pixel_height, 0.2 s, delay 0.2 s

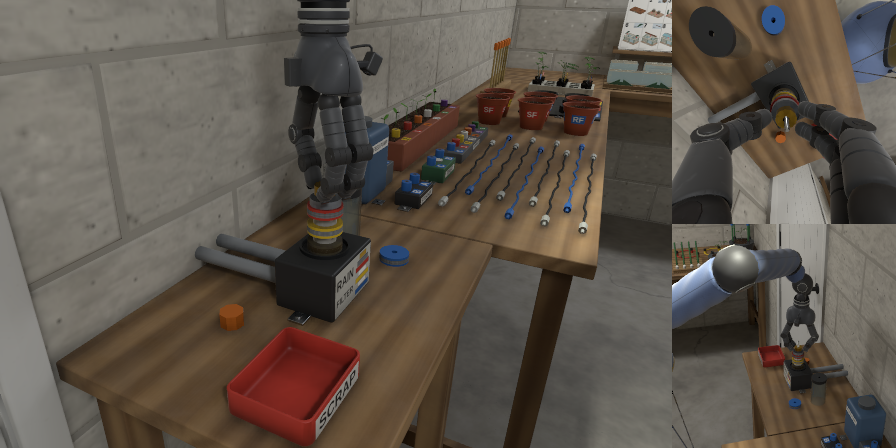R -12 224 615, 1 100 -3, 53 -3 -85, 32, tips 0 -28 177, 15 27 178, -15 27 178. Camera 398, 1 42 91, 100 -2 0

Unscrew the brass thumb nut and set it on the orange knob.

R325179174499589500499t500500500i500500500m500500500
